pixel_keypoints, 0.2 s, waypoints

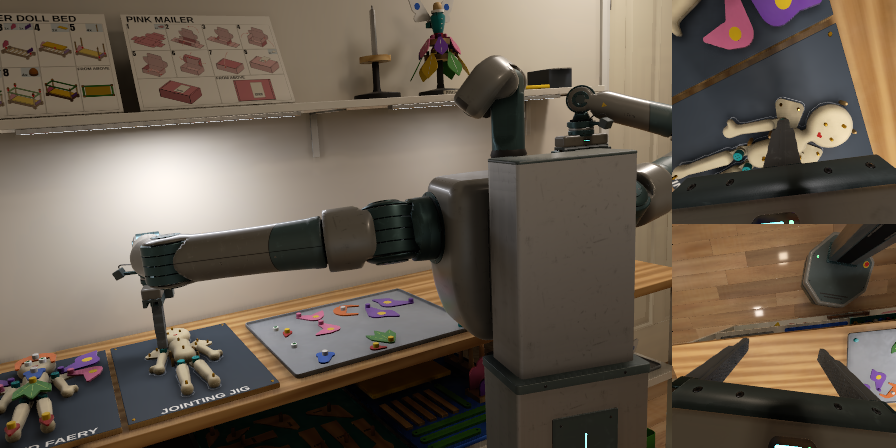R 664 -74 1503, 8 98 18, -98 11 -18, 128. L -451 310 1443, 8 98 18, -18 -16 97, 0. Base. Camera 1356, -8 -98 -18

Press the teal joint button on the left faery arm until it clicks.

R742392500766454500717462500 L322618502328682502328686502 B500500500
